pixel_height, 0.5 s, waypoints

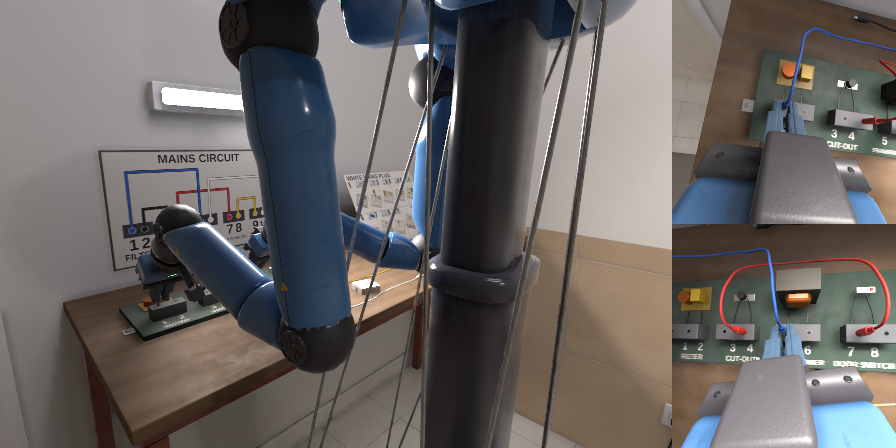R -210 311 862, -54 76 36, 59 3 81, 9. L -367 311 710, -45 76 47, 72 0 69, 9. Base. Camera 384, 0 22 98, 100 -1 0

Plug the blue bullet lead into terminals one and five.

R250277050500500500491 L159303050500500500491 B500500500
